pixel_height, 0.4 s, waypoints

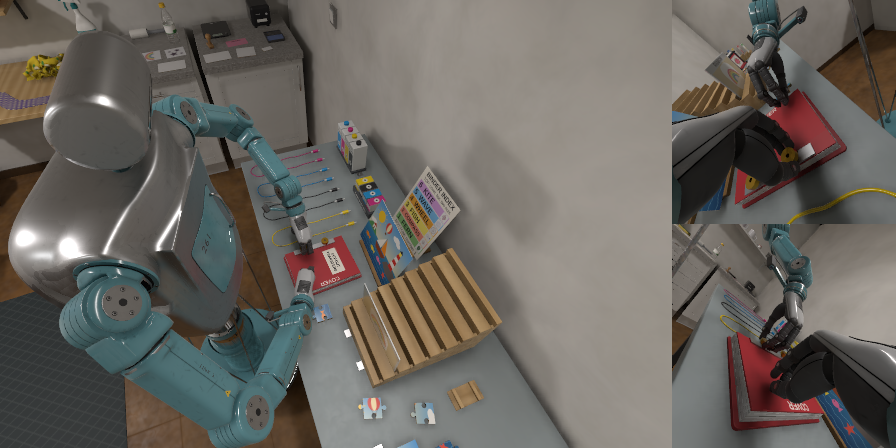R -79 971 491, 9 86 50, 15 -50 85, 3, tips 16 36 124, 24 53 126, 6 55 125. L -104 973 616, 1 100 0, -51 1 86, 18, tips 15 -30 124, 24 -63 125, 6 -63 124. Base. Camera 1020, 1 80 59, 100 -1 0

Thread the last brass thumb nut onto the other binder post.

R308281031500492501497t500505500i500498499m500496500 L302247047500500500485t501489497i499504499m500504498 B500500500
